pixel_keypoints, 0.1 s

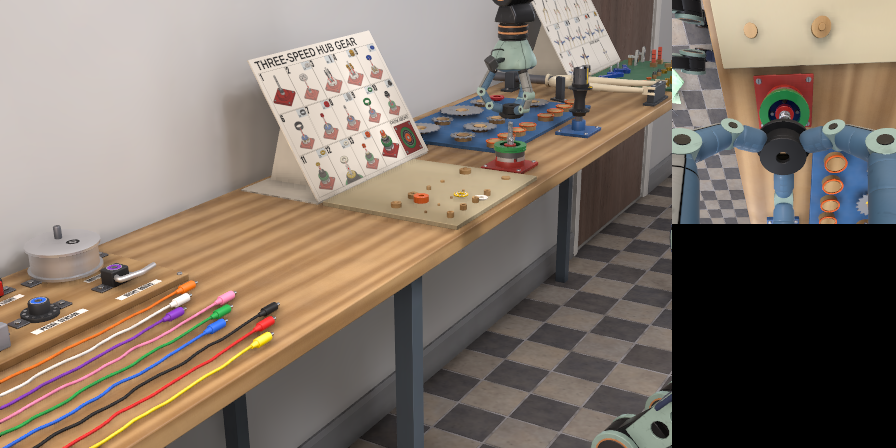R 360 -230 1920, 4 94 33, -39 -29 88, 31, tips 0 -25 132, 20 12 132, -20 11 132. Base. Camera 551, -4 -94 -33

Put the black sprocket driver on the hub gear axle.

R674246500678336504668331497t500506496i490495494m509495495
